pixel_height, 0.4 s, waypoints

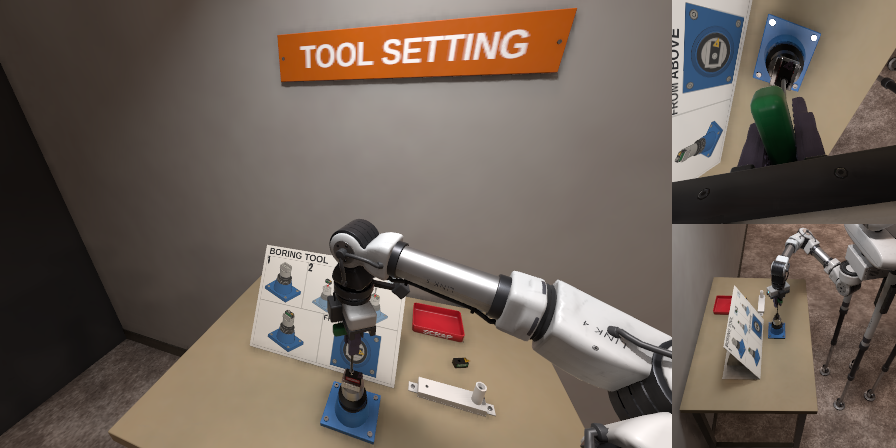R 31 418 361, 0 100 1, 24 1 -97, 17. Base. Camera 640, 0 41 91, 100 0 0

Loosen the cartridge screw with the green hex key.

R351343220499395500483 B500500500
